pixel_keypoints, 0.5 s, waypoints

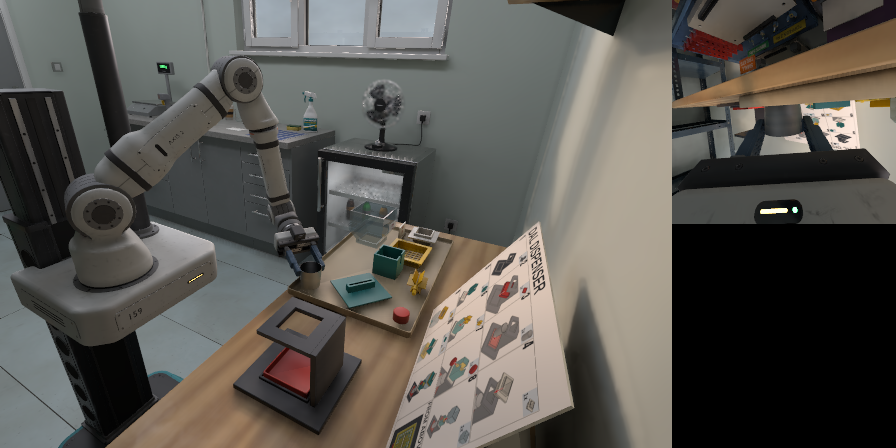R -66 110 844, 42 64 -64, 89 -15 42, 54. Base. Camera 1322, 4 -91 -42

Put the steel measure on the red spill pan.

R471481458471532454496527442 B500500500
